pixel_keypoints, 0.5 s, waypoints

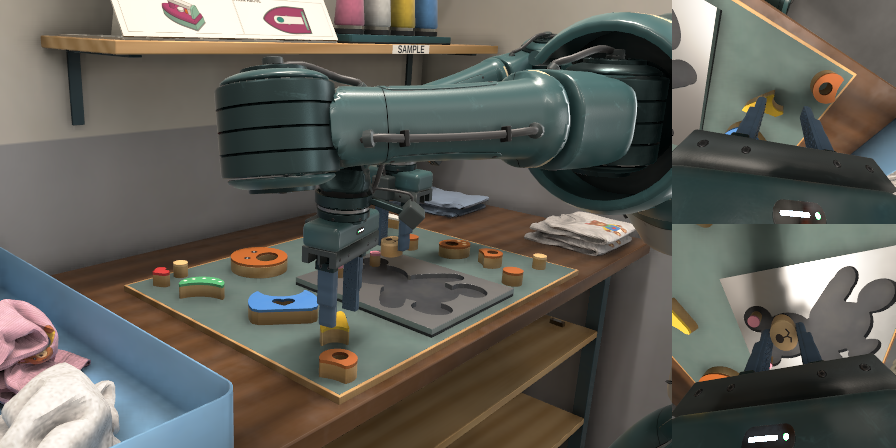R 93 27 1103, -3 96 28, 77 20 -60, 33. L 4 106 841, -4 96 28, -49 23 -84, 49. Base. Camera 401, 3 -96 -28

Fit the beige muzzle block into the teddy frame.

R552425469538529472559540468 L507519426490682424515649432 B500500500
